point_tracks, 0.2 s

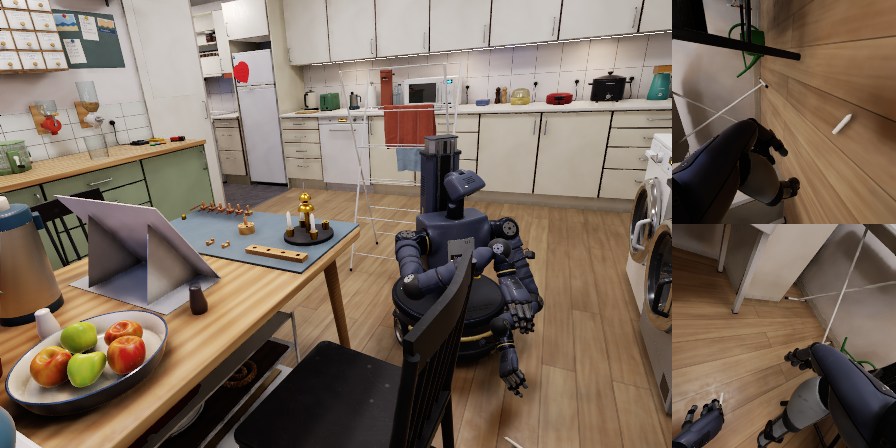R 576 297 1237, 7 93 36, 19 34 -92, 96, tips 15 -12 123, 21 106 124, 4 106 125, -13 107 122, -28 104 102. L 657 585 1384, 58 79 -20, 67 -32 67, 20, tips 15 -22 124, 15 -70 126, 6 -43 74, -10 -40 66, -21 -39 59. Base. Camera 1270, -7 -93 -35
0: (520.8, 283.8, 1.194)
1: (506.1, 307.2, 1.290)
2: (528.9, 327.7, 1.184)
3: (0.015, -0.012, 0.123)
4: (0.021, 0.106, 0.124)
5: (0.004, 0.106, 0.125)
6: (-0.013, 0.107, 0.122)
7: (-0.028, 0.104, 0.102)
10: (498.3, 359.2, 1.408)
11: (522.7, 385.0, 1.397)
12: (518.7, 391.8, 1.370)
13: (0.015, -0.022, 0.124)
14: (0.015, -0.070, 0.126)
15: (0.006, -0.043, 0.074)
16: (-0.010, -0.040, 0.066)
17: (-0.021, -0.039, 0.059)
base: (0.000, 0.000, 0.000)

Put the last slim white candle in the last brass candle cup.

0: (520.7, 283.8, 1.194)
1: (506.1, 307.2, 1.290)
2: (528.9, 327.8, 1.184)
10: (491.7, 370.9, 1.406)
11: (515.3, 399.0, 1.387)
12: (510.4, 405.0, 1.364)
13: (0.015, -0.023, 0.124)
14: (0.015, -0.068, 0.125)
15: (0.006, -0.044, 0.075)
17: (-0.021, -0.039, 0.060)
base: (0.000, 0.000, 0.001)
